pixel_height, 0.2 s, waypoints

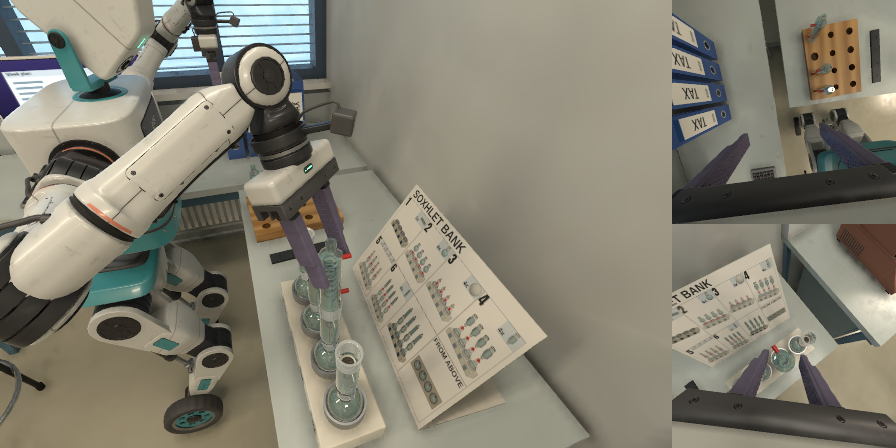R -2 337 317, 32 93 -16, -45 0 -89, 56. L -368 319 1041, 0 100 0, 32 0 -95, 128. Base. Camera 672, 1 63 77, 100 -2 0

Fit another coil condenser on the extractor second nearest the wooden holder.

R330253355500500500500 L218092352 B500500500
